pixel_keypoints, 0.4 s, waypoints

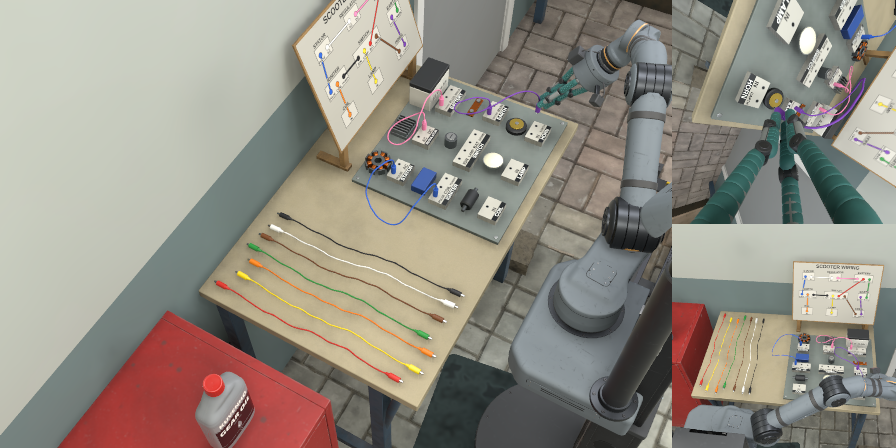R 536 -314 2052, -54 36 76, -64 41 -65, 10. Base. Camera 1653, -6 -57 -82

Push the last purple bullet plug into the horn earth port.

R740296517707326516703331519 B500500500
